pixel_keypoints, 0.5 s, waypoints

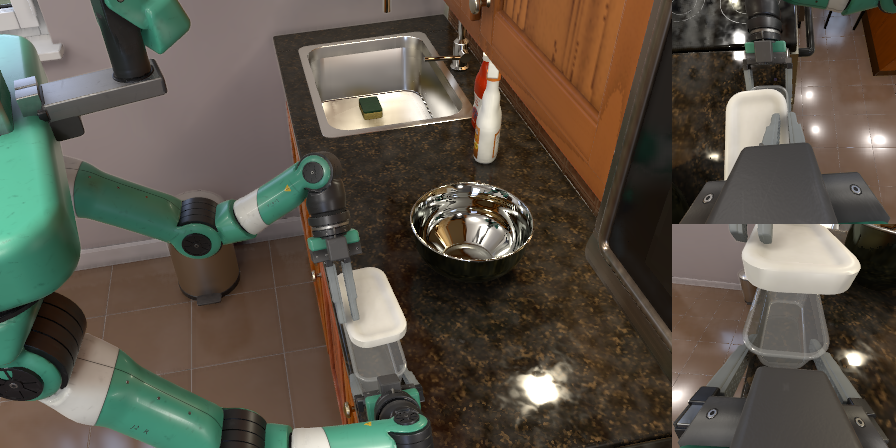R 74 263 1124, -11 -13 99, 98 -16 8, 77. L 20 151 1088, 19 98 9, -97 20 -14, 11. Base. Camera 1864, -6 -76 -65

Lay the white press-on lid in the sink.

R553742499516709500565697499 L465447603490537599499529602
